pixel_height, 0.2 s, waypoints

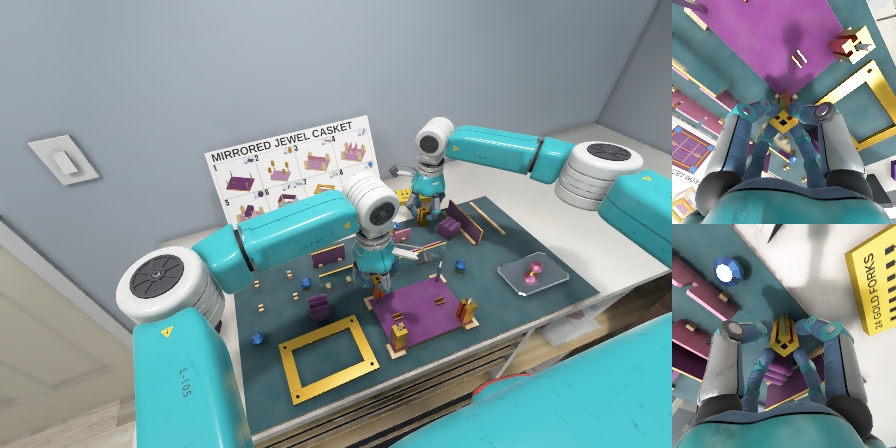R 188 550 616, 0 100 1, 94 0 35, 37, tips 0 -25 123, 25 0 123, 0 25 123, -25 0 123. L 39 506 366, 6 100 4, 34 1 -94, 16, tips 0 14 123, 15 0 123, 0 -15 122, -15 0 123. Base. Camera 611, -6 68 73, 100 9 0

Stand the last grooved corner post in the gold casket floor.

R423210060500500500491t500504500i495500500m500495500r505500500 L376285086500500500485t500488493i481500489m500518490r518500490 B500500500
